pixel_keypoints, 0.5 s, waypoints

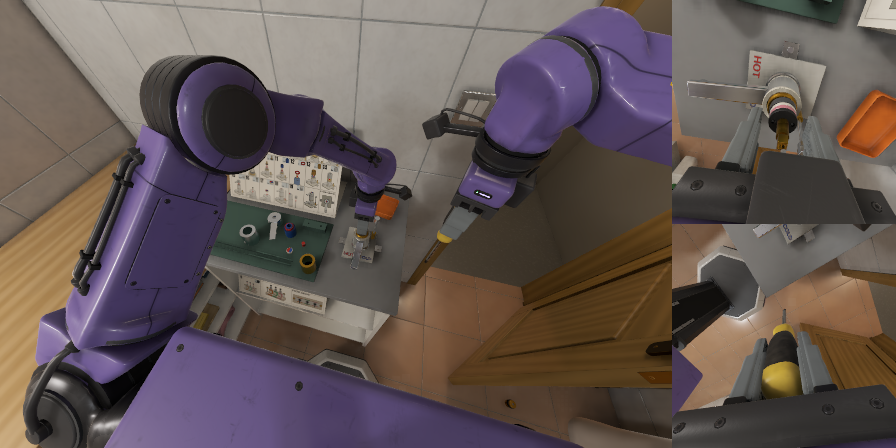R 194 -4 366, 0 58 81, 55 -68 48, 30. L 81 -3 652, 0 58 81, 25 -79 56, 46. Base. Head 14 54. Camera 653, 0 -58 -81

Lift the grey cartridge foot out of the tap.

R660407498613508505620483492 L531465538527496523525514542 B500500500 E499500
